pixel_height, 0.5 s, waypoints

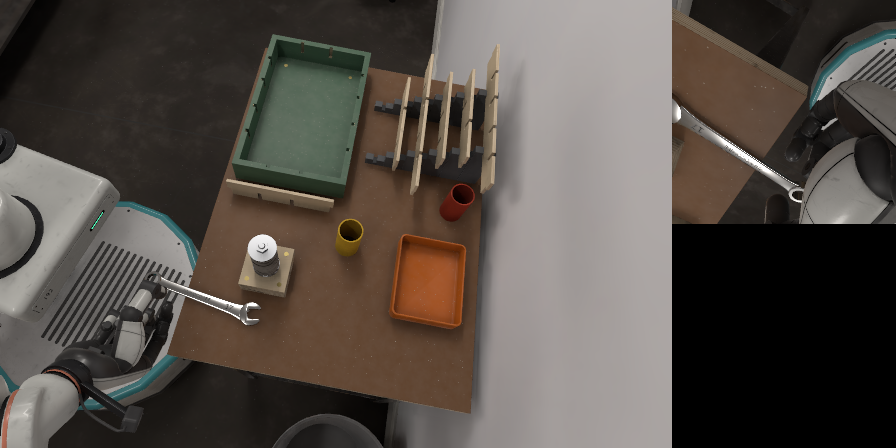R -237 752 180, 30 22 93, -7 98 -21, 24, tips 23 35 156, 23 99 158, 9 62 105, -14 57 94, -31 56 84. Camera 772, 6 92 39, 100 -7 0

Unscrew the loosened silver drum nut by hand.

R157274110453495515527t499482521i498517520m500500500r500500500l500500500
